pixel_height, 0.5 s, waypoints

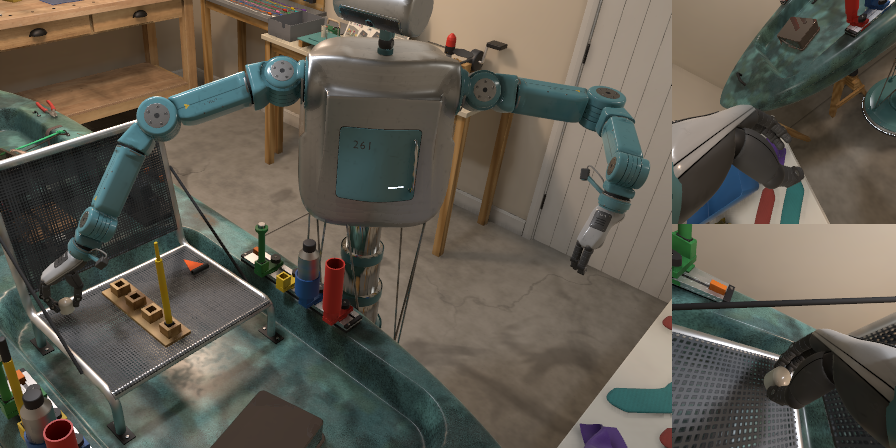R -577 1032 1142, 4 100 -4, -95 3 -30, 24, tips 15 27 124, 24 66 126, 6 66 126. L 619 820 1144, 19 95 24, 58 -31 75, 40, tips 15 -19 124, 24 -74 125, 6 -74 126. Base. Camera 1066, 4 55 83, 100 -6 0

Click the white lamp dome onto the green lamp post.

R086276104498474497485t500511497i499495499m500495498 L584258245500500500499t500499500i500500500m500501500
